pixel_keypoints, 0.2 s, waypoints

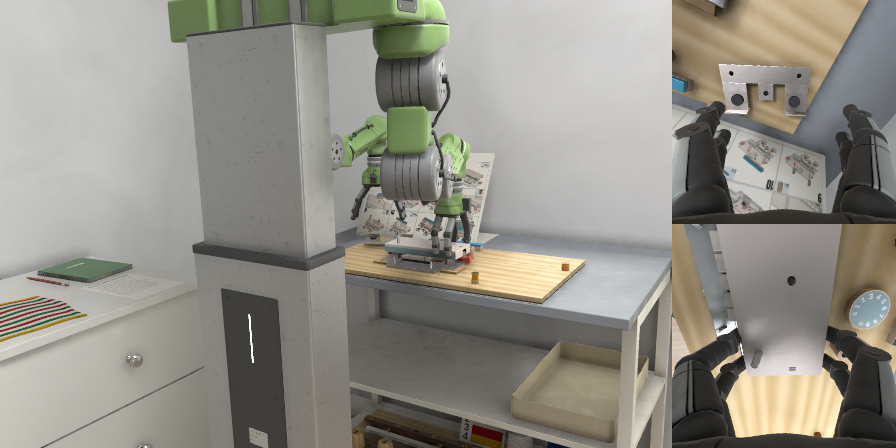R 301 62 1690, 4 98 21, 57 -19 80, 83, tips 18 -50 147, 18 49 147, -18 49 147, -18 -50 146. L 129 -28 1962, 4 98 21, -97 -1 24, 126, tips 18 74 147, 18 -74 146, -18 -74 147, -18 74 147. Base. Camera 485, -5 -98 -21

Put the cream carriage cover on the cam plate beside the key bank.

R613470500606543504621532497t500539492i500444483m500444483r500557483 L540426500t500500500i500500500m500500500r500500500 B500500500
